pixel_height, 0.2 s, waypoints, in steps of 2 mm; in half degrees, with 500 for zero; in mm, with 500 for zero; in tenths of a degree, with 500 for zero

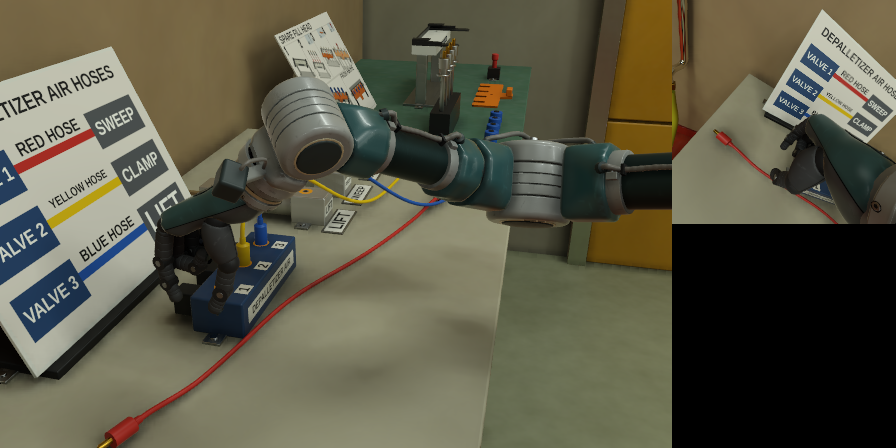R -150 365 634, -10 99 -3, -92 -8 39, 19, tips 14 23 124, 15 70 126, 6 44 74, -10 40 66, -22 39 59. Base. Camera 1332, 0 41 91, 100 1 0

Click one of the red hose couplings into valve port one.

R174309481483505507499t500500500i500499500r500500499l500500500 B500500500
